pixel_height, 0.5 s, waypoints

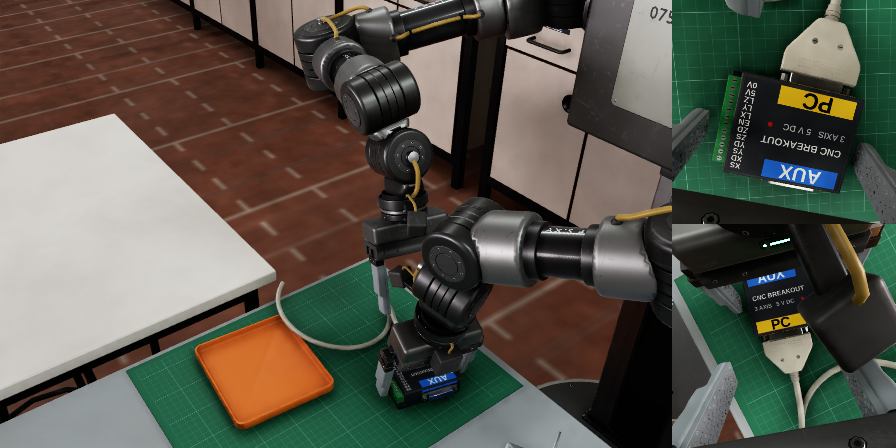R 102 645 747, 11 94 -32, -94 -1 -35, 76. L 113 726 676, -9 97 24, 94 0 35, 110. Base. Camera 752, -1 57 82, 100 1 0

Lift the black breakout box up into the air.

R412296108 L420377018500500500473 B500500500
